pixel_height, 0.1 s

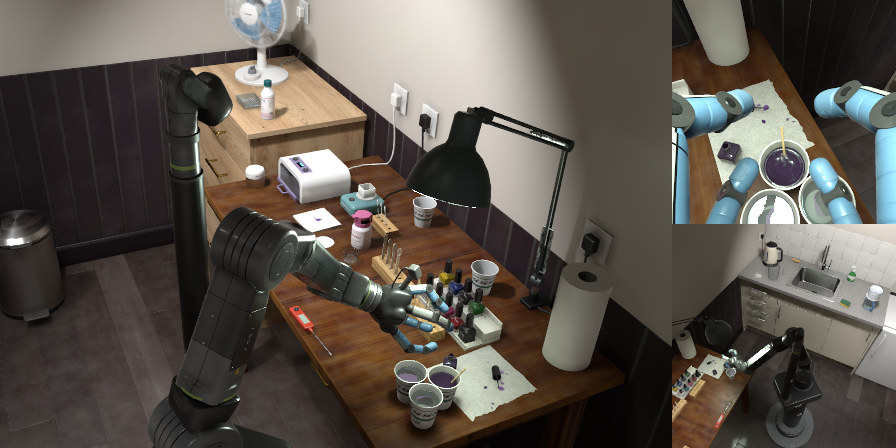R 244 959 1154, 88 47 5, -30 63 -72, 62, tips 0 -39 146, 39 0 146, 0 39 146, -39 0 146. Camera 1171, 2 53 85, 100 -4 0

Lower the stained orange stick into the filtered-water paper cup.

R435324216500500500501t500500500i500500500m500500500r500500500
